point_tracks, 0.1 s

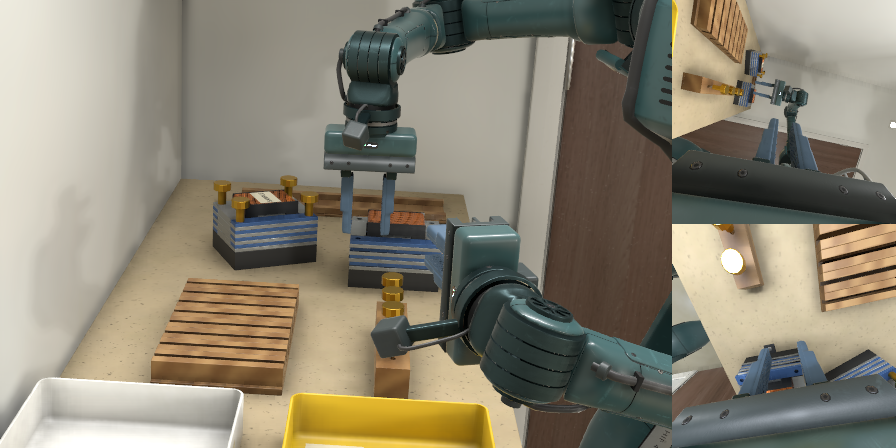R 38 -1 1401, -4 95 31, -100 -5 1, 36. L 92 22 989, -23 -33 92, 4 -94 -33, 17. Base. Camera 553, 5 -95 -32
0: (370.0, 128.8, 1.363)
1: (387.5, 223.3, 1.401)
2: (342.5, 221.1, 1.401)
10: (487.5, 301.4, 0.879)
11: (440.7, 228.5, 0.983)
12: (437.9, 267.6, 0.995)
base: (0.000, 0.000, 0.000)

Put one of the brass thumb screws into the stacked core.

0: (375.7, 133.2, 1.343)
1: (390.0, 225.5, 1.393)
2: (350.2, 230.4, 1.368)
10: (487.6, 301.4, 0.879)
11: (440.8, 228.6, 0.983)
12: (438.0, 267.7, 0.995)
